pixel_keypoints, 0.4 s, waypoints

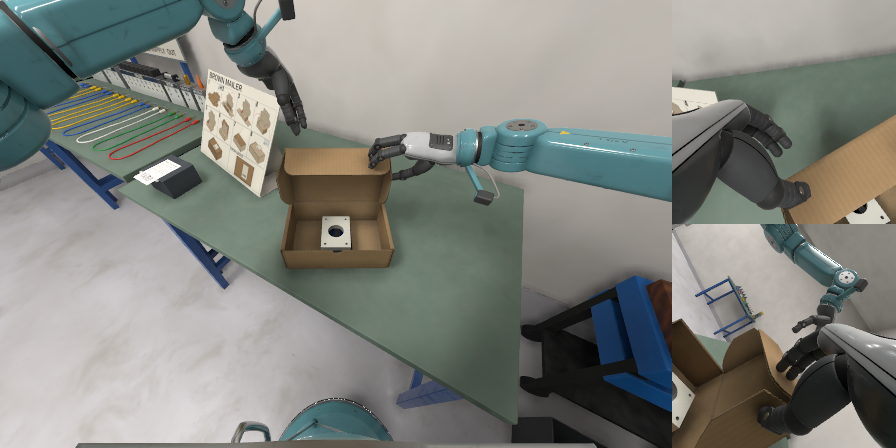R 104 -117 479, -55 20 81, -81 -38 -46, 47, tips 15 16 124, 22 78 125, 4 78 125. L -78 -203 461, 33 80 49, -2 53 -85, 45, tips 15 -17 124, 21 -77 125, 4 -77 125. Base. Head 0 49. Camera 1301, 0 -66 -75

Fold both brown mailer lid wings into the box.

R597376504557428500537407507t501502500i499500500m501498500 L392277523432368512443354512t500501500i500499500m500500500 B500500500
